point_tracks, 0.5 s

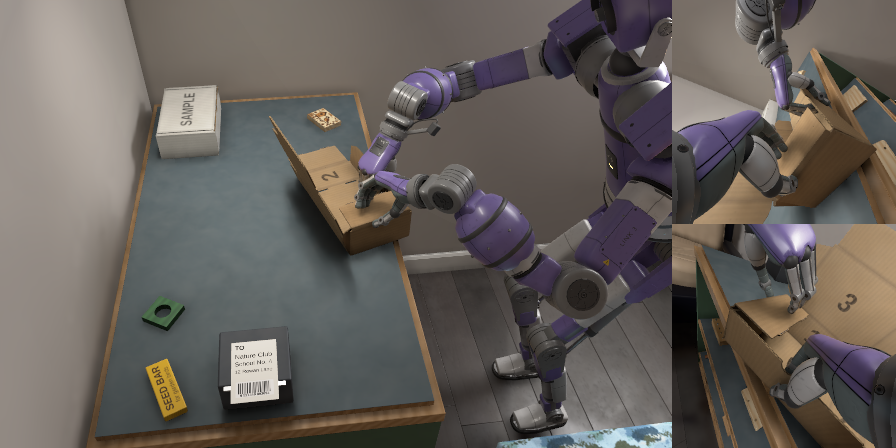R 102 -71 1366, 5 73 68, -74 49 -47, 0, tips 23 39 124, 20 49 125, 5 46 121, -11 43 119. L 76 -24 1225, -53 62 58, 38 79 -49, 37, tips 15 -21 124, 19 -76 125, 4 -70 125, -12 -66 122. Base. Camera 1796, 0 -72 -69
0: (378.3, 150.7, 1.284)
1: (381.5, 190.6, 1.370)
2: (375.5, 194.6, 1.361)
3: (0.023, 0.039, 0.124)
4: (0.020, 0.049, 0.125)
5: (0.005, 0.046, 0.121)
6: (-0.011, 0.043, 0.119)
10: (406.0, 173.2, 1.156)
11: (377.1, 222.0, 1.212)
12: (365.9, 200.9, 1.239)
13: (0.015, -0.021, 0.124)
14: (0.019, -0.076, 0.125)
15: (0.004, -0.070, 0.125)
16: (-0.012, -0.066, 0.122)
base: (0.000, 0.000, 0.000)

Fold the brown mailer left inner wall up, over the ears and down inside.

0: (377.1, 158.6, 1.298)
1: (381.0, 197.1, 1.386)
2: (375.0, 201.2, 1.377)
3: (0.022, 0.078, 0.100)
4: (0.019, 0.026, 0.112)
5: (0.005, 0.041, 0.119)
6: (-0.011, 0.042, 0.119)
10: (406.5, 193.1, 1.140)
11: (371.7, 233.8, 1.215)
12: (366.4, 197.7, 1.244)
13: (0.015, -0.007, 0.124)
14: (0.020, -0.086, 0.125)
15: (0.004, -0.086, 0.125)
16: (-0.012, -0.082, 0.122)
